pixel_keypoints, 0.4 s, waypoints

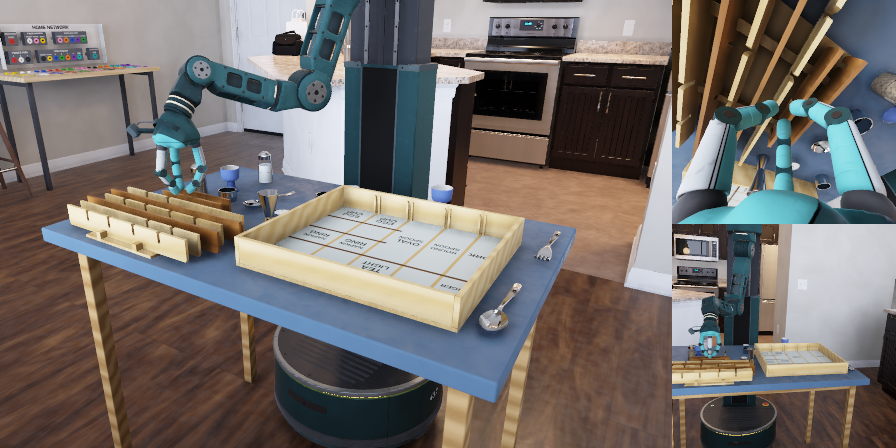R -336 -82 1136, -1 93 36, 54 -30 79, 17, tips 0 -17 152, 15 8 152, -15 8 152. Base. Camera 415, 1 -93 -36

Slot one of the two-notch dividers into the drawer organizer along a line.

R341381506342464509352459504i499500501m501500501
